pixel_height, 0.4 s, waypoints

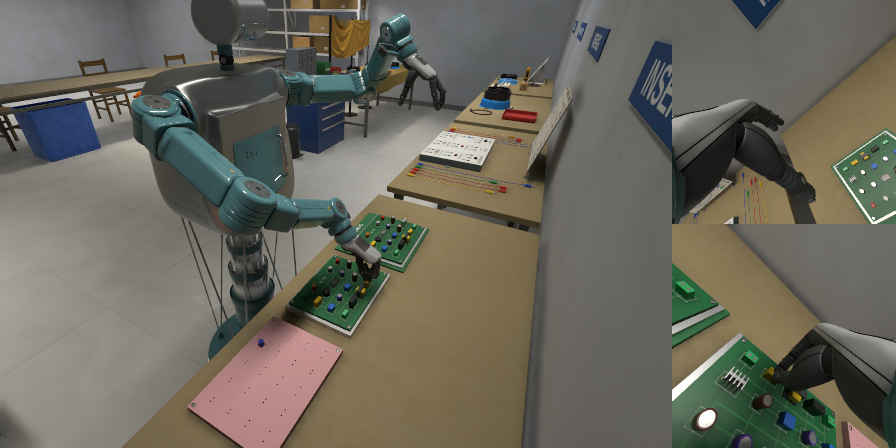R 99 645 740, 5 100 -2, 87 -5 -49, 0, tips 14 41 124, 17 52 126, 6 43 71. L 258 233 1070, 0 100 0, -88 1 48, 96, tips 15 12 123, 21 -106 124, 4 -106 125. Base. Camera 682, 1 53 85, 100 -1 0

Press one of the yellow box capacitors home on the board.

R367274047500500502500t502501500i501496499m500500501 L419103448 B500500500
